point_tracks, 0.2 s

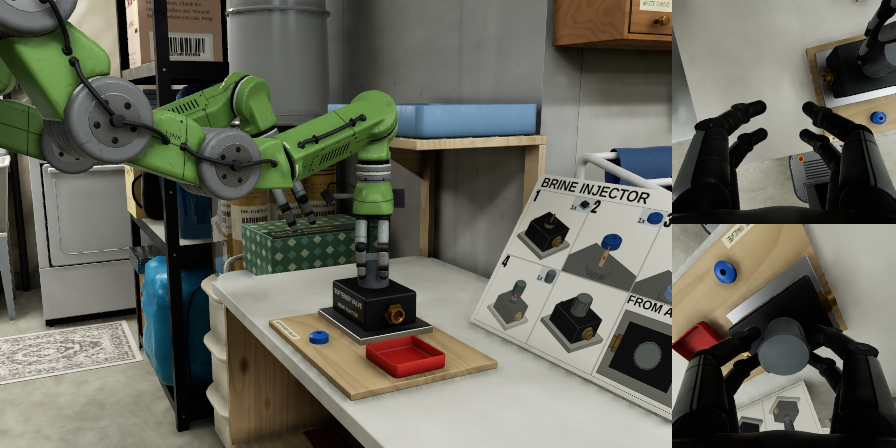R 65 73 1121, 1 98 19, 11 -19 98, 51, tips 18 -33 147, 18 34 147, -18 34 146, -18 -34 146. L -71 -11 1248, 38 88 29, 19 23 -95, 39, tips 18 28 147, 18 -28 146, -18 -28 146, -18 28 146. Base. Camera 403, -1 -98 -19
0: (372.5, 196.4, 1.098)
1: (371.5, 270.0, 1.086)
2: (373.6, 259.8, 1.155)
3: (0.018, -0.033, 0.147)
4: (0.018, 0.034, 0.147)
5: (-0.018, 0.034, 0.146)
6: (-0.018, -0.034, 0.146)
10: (273.4, 161.0, 1.213)
11: (300.7, 220.8, 1.220)
12: (296.5, 213.8, 1.276)
13: (0.018, 0.028, 0.147)
14: (0.018, -0.028, 0.146)
15: (-0.018, -0.028, 0.146)
16: (-0.018, 0.028, 0.146)
base: (0.000, 0.000, 0.000)

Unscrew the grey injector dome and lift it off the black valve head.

0: (372.5, 196.4, 1.098)
1: (371.9, 268.1, 1.099)
2: (373.2, 261.6, 1.143)
3: (0.018, -0.025, 0.147)
4: (0.018, 0.025, 0.147)
5: (-0.018, 0.026, 0.147)
6: (-0.018, -0.026, 0.147)
10: (273.5, 161.0, 1.213)
11: (300.7, 220.7, 1.220)
12: (296.5, 213.8, 1.276)
13: (0.018, 0.028, 0.146)
16: (-0.018, 0.028, 0.147)
